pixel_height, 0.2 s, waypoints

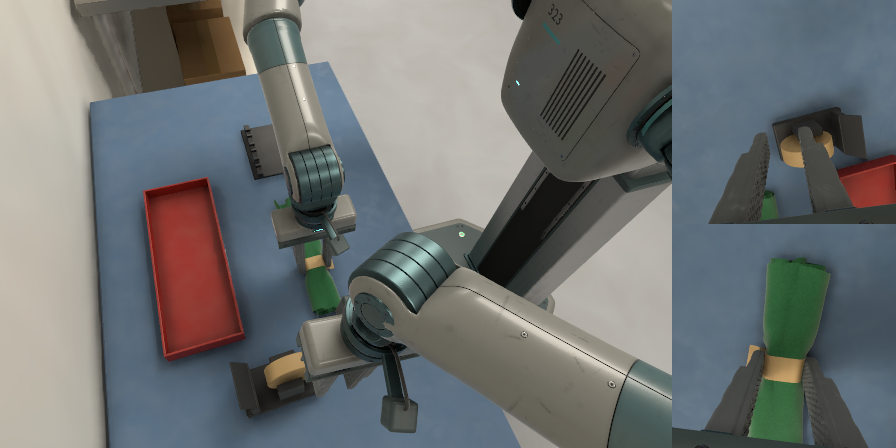R -5 739 395, 1 100 0, -95 1 -30, 39. L 27 579 141, -17 98 -5, -95 -17 -27, 30. Base. Camera 756, 4 84 55, 100 -5 0

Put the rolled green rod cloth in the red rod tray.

R312262013500500501490 L334380177 B500500500
